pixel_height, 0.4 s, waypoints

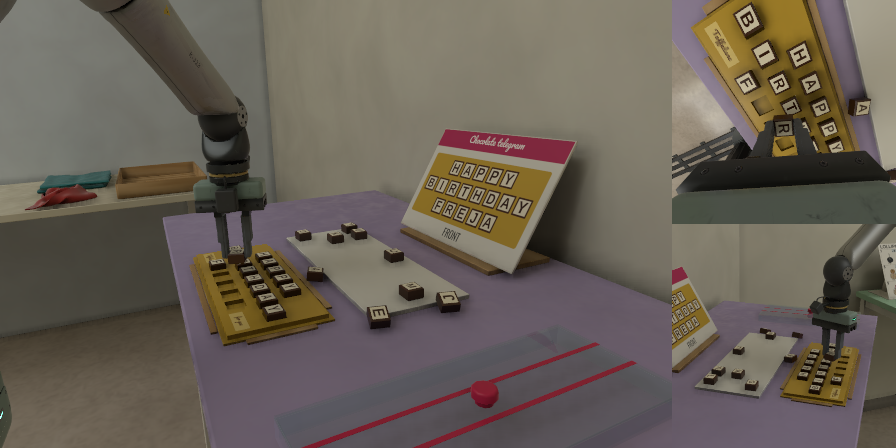R -181 258 773, 0 100 0, 100 0 2, 27. Camera 322, -1 27 96, 100 4 0

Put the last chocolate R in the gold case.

R219252053500458500496
